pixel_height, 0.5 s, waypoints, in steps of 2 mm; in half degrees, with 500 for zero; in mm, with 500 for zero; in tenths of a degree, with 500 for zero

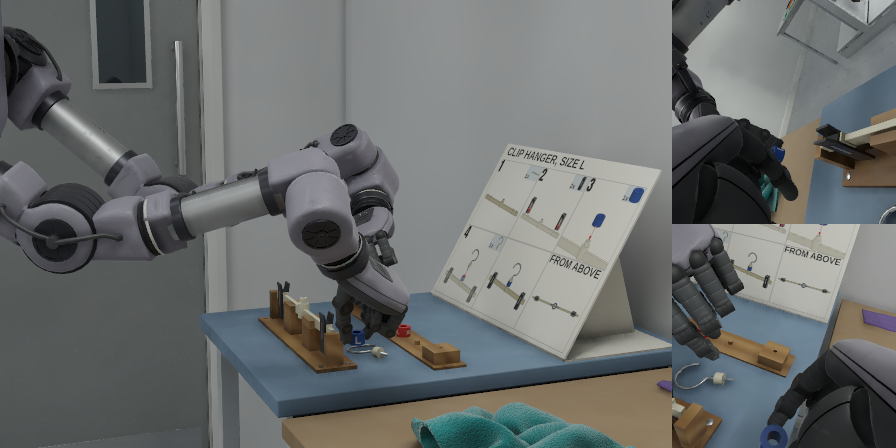R 29 370 1280, -22 91 36, 92 6 39, 6, tips 15 31 125, 22 60 126, 5 44 67, -12 41 60, -27 39 54. L 55 359 1406, 32 87 -37, 46 20 87, 14, tips 15 -26 125, 22 -67 125, 5 -44 74, -11 -40 66, -27 -38 59. Base. Camera 1263, 0 17 98, 100 0 0

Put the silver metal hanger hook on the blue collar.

R359333447500500500494t502507498i500494498m500500500r500500500l500500500 L375300452500500500501t500500500i500500500m500500500r500500500l500500499 B486554435
